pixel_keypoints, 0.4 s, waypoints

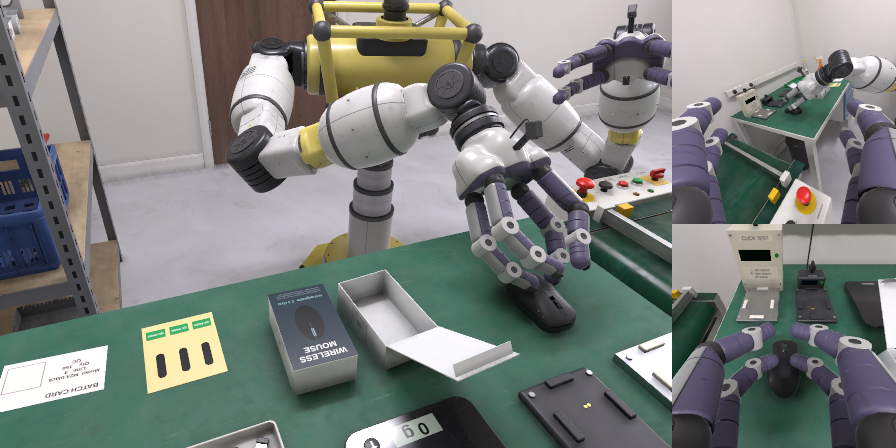R 322 65 709, 32 87 -37, -91 19 -36, 23, tips 29 -26 233, 29 23 233, -29 23 233, -29 -23 233. L 594 -299 987, -51 51 -69, -83 -9 54, 202, tips 29 117 235, 29 -117 234, -29 -117 234, -29 117 234. Camera 1306, 3 -84 -54

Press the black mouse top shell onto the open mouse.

R674476510723572513698583509t500497501i500505502m500506502r500494502 L787261500
